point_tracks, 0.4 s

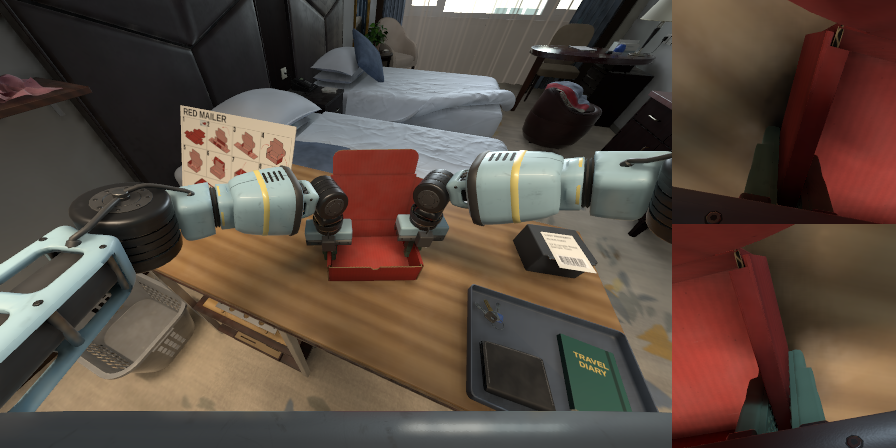R 203 76 611, 0 69 72, 100 -1 1, 10. L -16 86 621, 1 68 73, 100 -2 0, 9. Base. Head 0 47. Camera 528, 0 -68 -73
0: (422.0, 220.0, 0.524)
1: (404.1, 250.7, 0.611)
2: (415.0, 250.6, 0.611)
10: (327.6, 224.7, 0.533)
11: (334.4, 253.8, 0.621)
12: (323.8, 254.0, 0.621)
base: (0.000, 0.000, 0.000)
head: (0.000, 0.819)

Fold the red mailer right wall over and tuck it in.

0: (421.2, 223.1, 0.532)
1: (404.3, 253.1, 0.619)
2: (414.3, 252.9, 0.619)
10: (327.4, 226.7, 0.539)
11: (333.7, 255.4, 0.627)
12: (323.8, 255.6, 0.626)
